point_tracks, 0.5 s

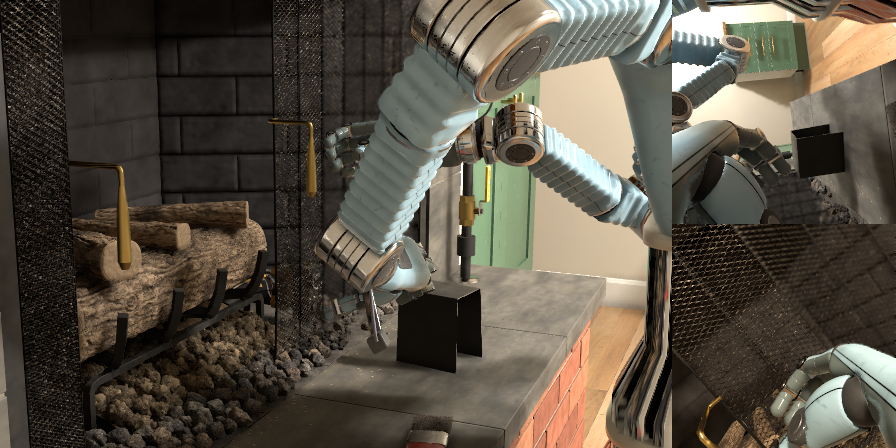R 16 -106 1420, -80 33 -50, -58 -16 80, 54, tips 16 54 128, 25 124 128, 7 124 127, -11 125 122, -28 128 106. L 40 95 1230, -57 44 69, -72 15 -68, 108, tips 16 -26 127, 25 -152 127, 6 -152 128, -11 -153 123, -27 -151 107. Camera 548, 0 -98 -21
0: (409.9, 125.8, 1.481)
1: (361.9, 152.0, 1.390)
2: (331.7, 146.6, 1.450)
3: (0.016, 0.054, 0.128)
4: (0.025, 0.124, 0.128)
5: (0.007, 0.124, 0.127)
6: (-0.011, 0.125, 0.122)
7: (-0.028, 0.128, 0.106)
10: (428.6, 259.7, 1.147)
11: (330.3, 310.6, 1.187)
12: (401.7, 289.7, 1.274)
13: (0.016, -0.026, 0.127)
14: (0.025, -0.152, 0.127)
15: (0.006, -0.152, 0.128)
16: (-0.011, -0.153, 0.123)
17: (-0.027, -0.151, 0.107)

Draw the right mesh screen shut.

0: (420.7, 121.4, 1.515)
1: (379.4, 147.2, 1.420)
2: (346.3, 142.5, 1.476)
3: (0.016, 0.053, 0.128)
6: (-0.011, 0.126, 0.122)
10: (428.5, 259.7, 1.147)
11: (330.3, 310.6, 1.187)
12: (401.7, 289.8, 1.274)
13: (0.016, -0.025, 0.127)
15: (0.006, -0.153, 0.128)
17: (-0.027, -0.154, 0.104)
